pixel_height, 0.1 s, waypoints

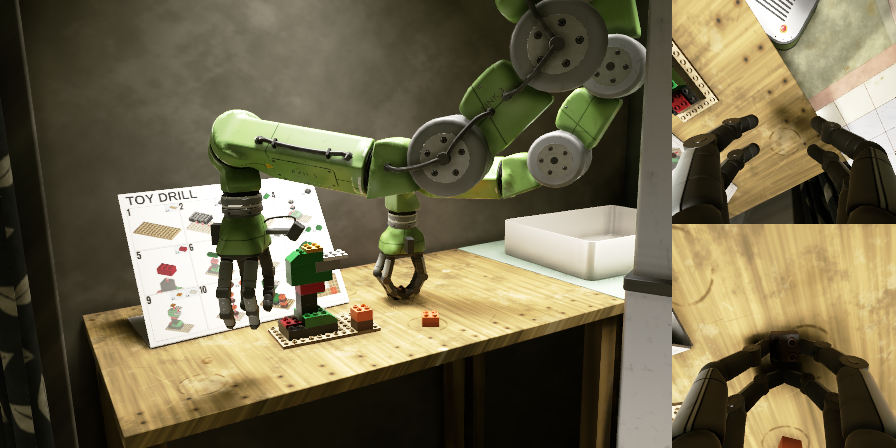R 125 409 1255, -2 100 7, 97 1 24, 25, tips 19 -20 146, 18 22 146, -18 5 141, -18 -5 141. L -143 306 878, 0 100 0, -14 0 -99, 57, tips 18 37 147, 18 -37 147, -18 -37 146, -18 36 146. Base. Camera 427, -1 20 98, 100 4 0

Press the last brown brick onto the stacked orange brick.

R401279047501499500486t500526488i500463481m500481489r500518489 L248310121500499500499t500500500i500500500m500500500r500500500 B501500501
